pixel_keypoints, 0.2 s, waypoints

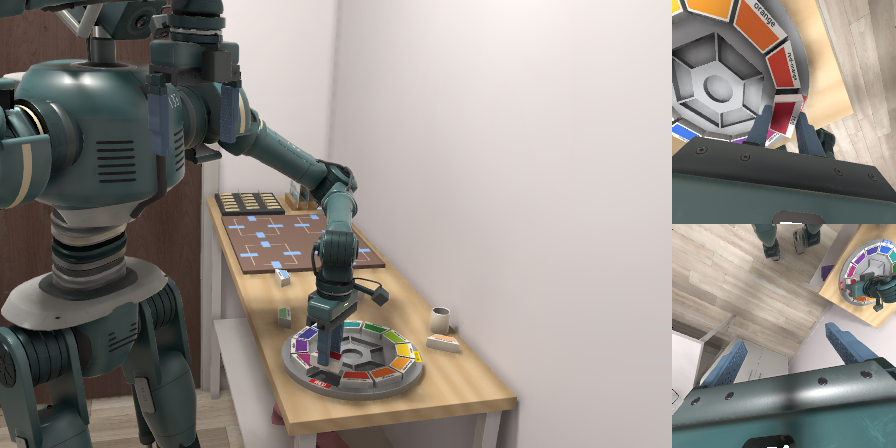R -179 -109 857, -7 95 32, 55 -23 81, 110. L -13 239 1233, -8 95 31, -46 24 -85, 33. Base. Camera 683, 7 -95 -32

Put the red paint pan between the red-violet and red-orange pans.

R361228500 L497606502485703504498686500
